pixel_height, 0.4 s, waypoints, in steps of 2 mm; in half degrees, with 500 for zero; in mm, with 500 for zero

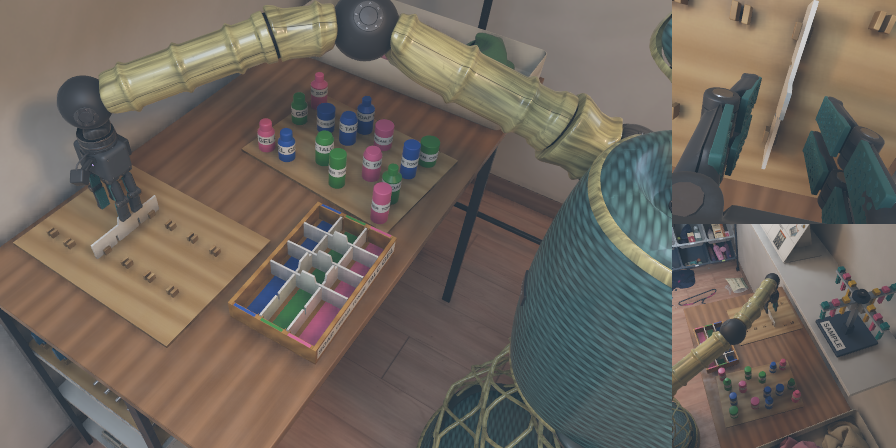R -394 825 801, 0 100 0, -83 0 55, 46. Camera 1726, 2 74 67, 100 -3 0

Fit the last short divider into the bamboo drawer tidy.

R120206441500499500469
